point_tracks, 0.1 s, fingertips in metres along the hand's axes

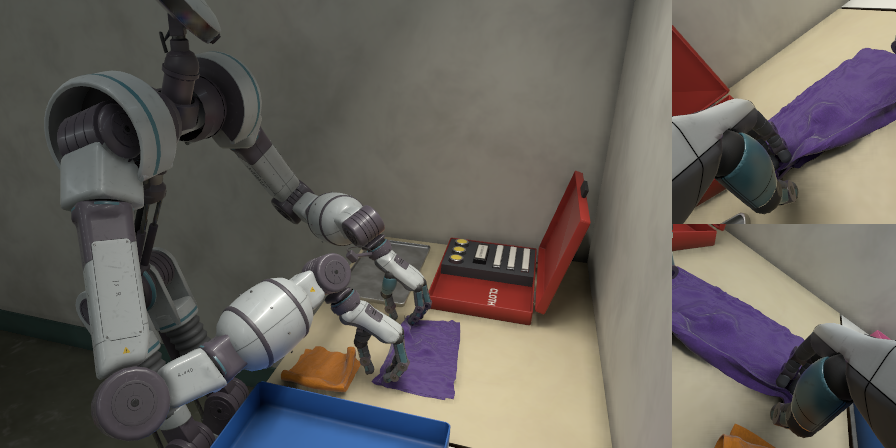R 96 317 1265, 0 93 38, 95 12 -29, 23, tips 21 36 153, 30 80 154, 6 80 154. L 171 233 1471, 0 92 39, -95 -12 30, 27, tips 21 -34 153, 30 -82 155, 6 -82 154. Base. Camera 802, 0 -92 -38
0: (380.2, 320.3, 1.220)
1: (369.1, 365.6, 1.272)
2: (388.3, 369.4, 1.259)
3 thumb: (0.021, 0.036, 0.153)
4 index: (0.030, 0.080, 0.154)
5 middle: (0.006, 0.080, 0.154)
10: (404.3, 272.3, 1.425)
11: (393.1, 312.7, 1.478)
12: (411.4, 315.8, 1.464)
13 thumb: (0.021, -0.034, 0.153)
14 index: (0.030, -0.082, 0.155)
15 middle: (0.006, -0.082, 0.154)
base: (0.000, 0.000, 0.000)

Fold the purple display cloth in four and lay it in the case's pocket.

0: (378.0, 318.8, 1.220)
1: (366.4, 363.9, 1.272)
2: (386.7, 368.0, 1.259)
3 thumb: (0.021, 0.034, 0.153)
4 index: (0.030, 0.082, 0.155)
5 middle: (0.006, 0.082, 0.154)
10: (400.4, 271.1, 1.427)
11: (388.8, 311.3, 1.481)
12: (408.1, 314.6, 1.466)
13 thumb: (0.021, -0.033, 0.153)
14 index: (0.030, -0.083, 0.155)
15 middle: (0.006, -0.084, 0.154)
